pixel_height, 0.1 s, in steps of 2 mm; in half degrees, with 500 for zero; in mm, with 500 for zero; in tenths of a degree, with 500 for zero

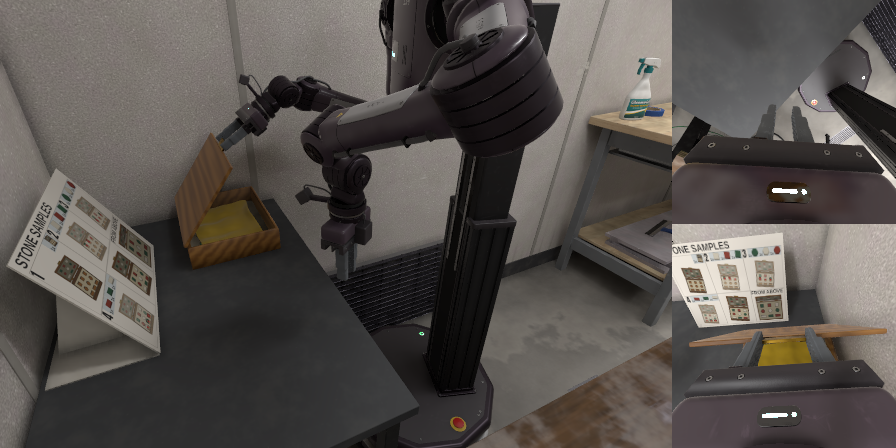R -303 315 983, -77 53 -35, -42 0 91, 60. L 16 453 599, 0 100 0, 49 0 87, 22. Base. Camera 1393, -1 50 86, 100 1 0

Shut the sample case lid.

R240151520501500496495 L346268470 B500500500
